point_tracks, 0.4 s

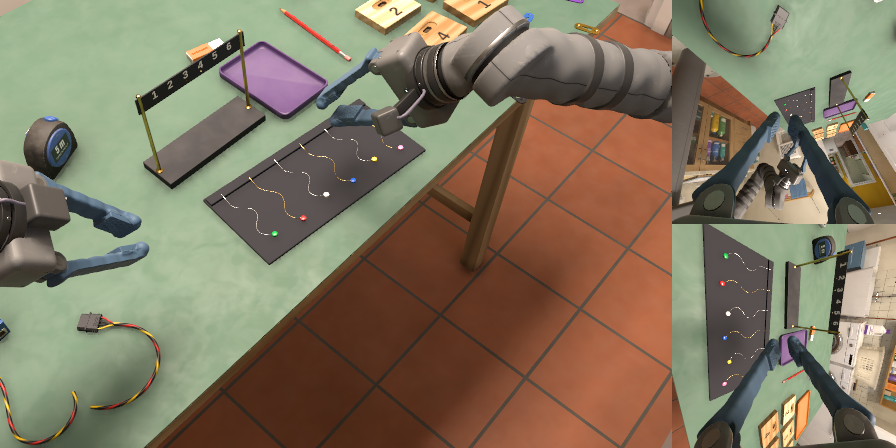R 0 -149 894, -67 7 74, -58 -68 -45, 13. L -213 15 718, 44 11 89, -34 -90 28, 14. Camera 748, 1 -60 -80
0: (404.9, 84.3, 0.805)
1: (342.2, 114.9, 0.902)
2: (327.3, 95.3, 0.887)
10: (27.1, 225.5, 0.612)
11: (120.9, 223.2, 0.723)
12: (129.4, 253.4, 0.714)

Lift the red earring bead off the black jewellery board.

0: (351.2, 87.2, 0.776)
1: (318.4, 141.0, 0.881)
2: (300.2, 121.7, 0.878)
10: (33.5, 188.5, 0.632)
11: (126.7, 200.0, 0.742)
12: (140.5, 222.7, 0.726)
